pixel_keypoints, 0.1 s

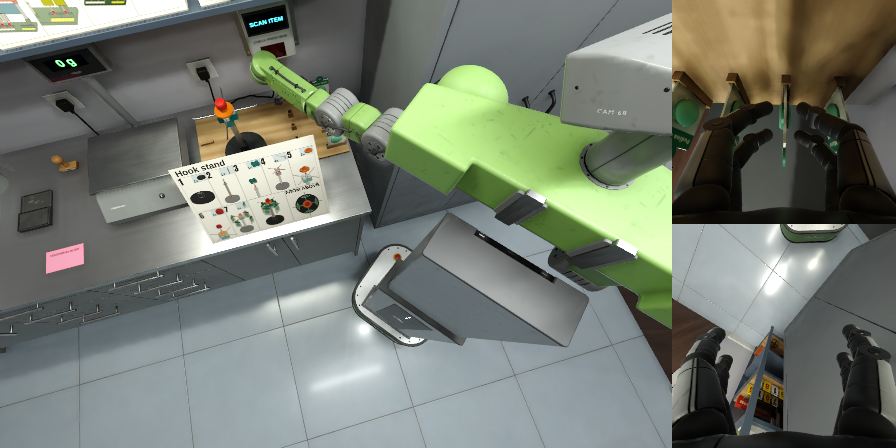R 849 -217 987, 2 31 95, -81 -55 20, 126, tips 18 -74 147, 18 74 147, -18 74 147, -18 -74 147. L -71 -449 1144, 59 10 80, -27 -91 31, 25, tips 18 21 147, 18 -20 147, -18 -21 147, -18 21 146. Base. Camera 1032, -2 -31 -95

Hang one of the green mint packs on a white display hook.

R796364500 L458295500479309501481326498t500501500i500500500m500500500r500500500 B500500500
